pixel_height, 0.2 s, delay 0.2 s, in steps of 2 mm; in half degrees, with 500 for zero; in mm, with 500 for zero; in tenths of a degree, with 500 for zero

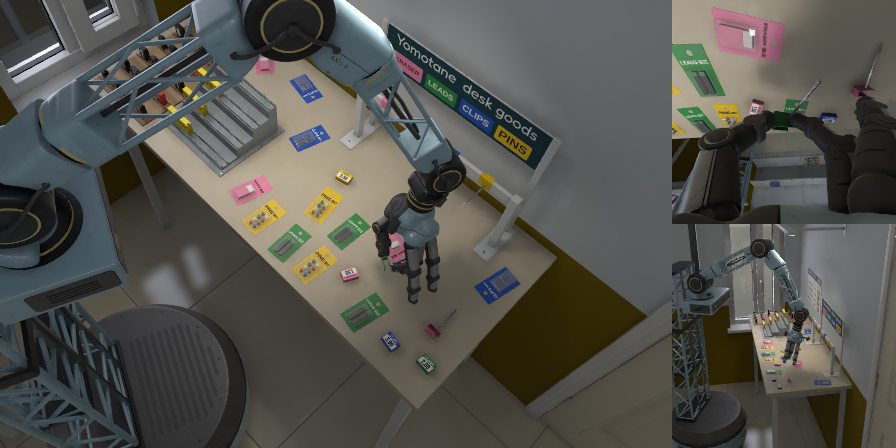R 169 1138 579, -20 96 -21, 62 -4 -78, 19, tips 0 -24 176, 30 102 174, 0 19 178, -30 100 174. Base. Camera 2087, 3 86 50, 100 -4 0

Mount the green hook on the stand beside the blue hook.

R389235499528545472485t500509497i500498500m500485493r500495502 B500500500
